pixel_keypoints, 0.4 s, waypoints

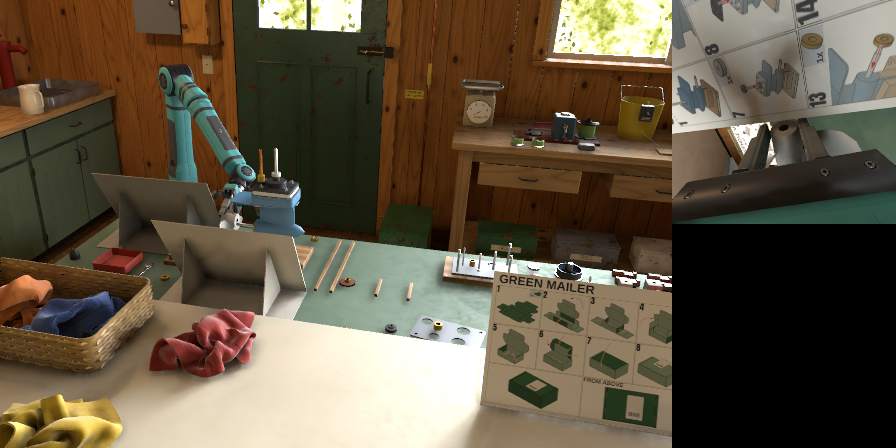R -398 -24 2101, -18 68 -71, 4 73 68, 39. Base. Camera 967, 2 -91 -41

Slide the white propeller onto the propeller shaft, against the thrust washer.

R394461488382487489385501486 B500500500
